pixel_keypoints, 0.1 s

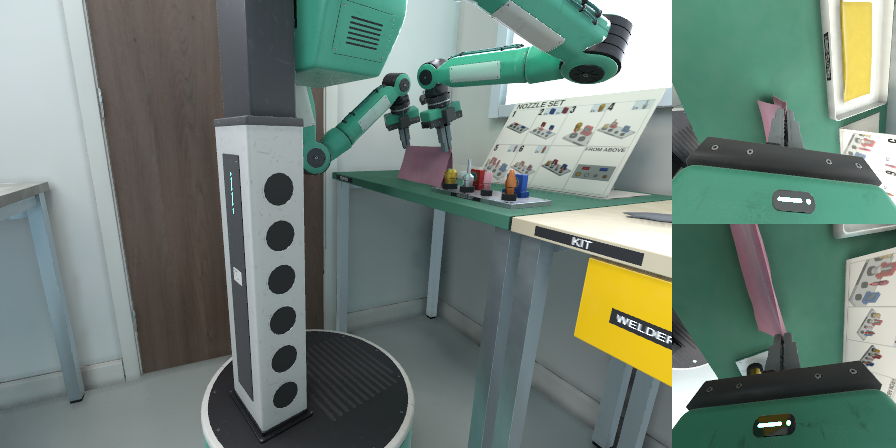R 330 -230 1014, 29 88 37, 89 -39 25, 3. L 250 -284 1206, 27 80 54, 96 -28 -6, 3. Base. Camera 941, 1 -97 -24

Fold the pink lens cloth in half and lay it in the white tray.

R598311497606372501614365501 L560320497574364500565369502 B500500500
